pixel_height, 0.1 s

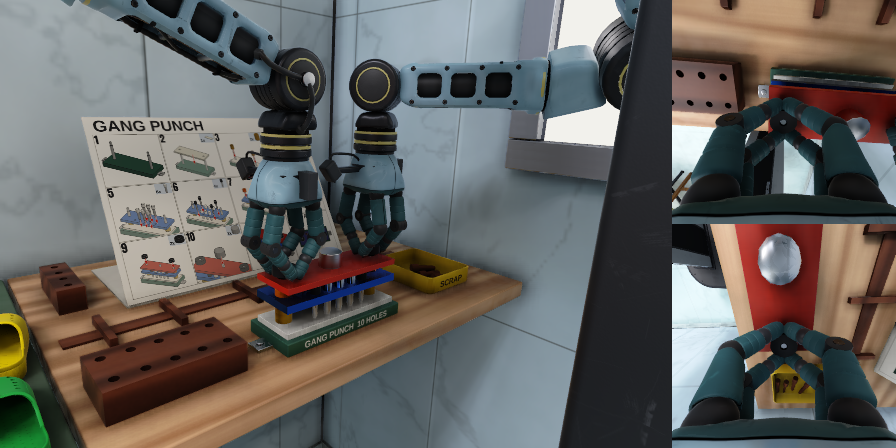R 56 194 635, 0 100 -1, -64 1 77, 0, tips 19 -7 130, 19 7 130, -19 7 130, -19 -5 130. L -57 195 534, -1 100 0, 70 0 71, 0, tips 20 5 130, 19 -8 130, -19 -5 129, -19 6 130. Base. Camera 295, 1 25 97, 100 -3 0

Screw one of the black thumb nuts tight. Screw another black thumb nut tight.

R369244100501573499500t499500500i500499500m500499500r500500499 L283265100499574499500t499502501i500502499m500499501r500501500 B500500500
